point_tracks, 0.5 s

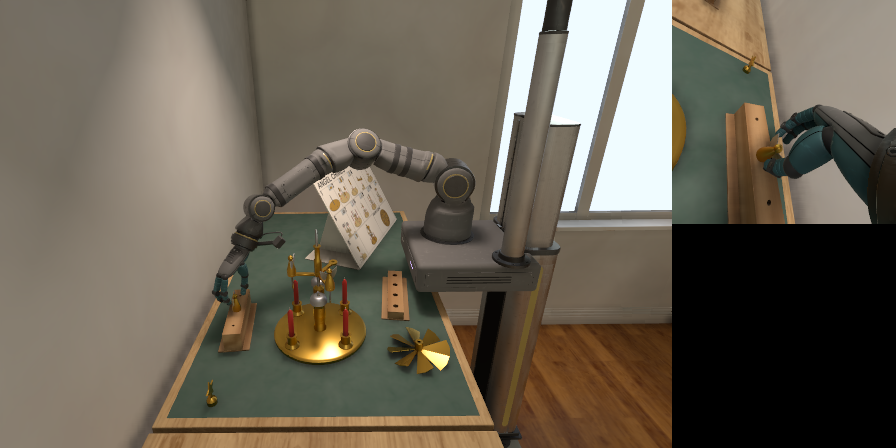R -241 170 922, 1 92 40, -64 32 -70, 34, tips 13 16 105, 20 62 105, 5 62 105. Base. Camera 1414, -1 -92 -40
0: (227.6, 249.5, 0.874)
1: (243.0, 289.4, 0.941)
2: (224.4, 299.4, 0.904)
3: (0.013, 0.016, 0.105)
4: (0.020, 0.062, 0.105)
5: (0.005, 0.062, 0.105)
base: (0.000, 0.000, 0.000)

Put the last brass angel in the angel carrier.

0: (229.5, 259.5, 0.884)
1: (241.3, 300.0, 0.945)
2: (229.6, 306.5, 0.921)
3: (0.013, 0.027, 0.105)
4: (0.020, 0.052, 0.105)
5: (0.005, 0.053, 0.105)
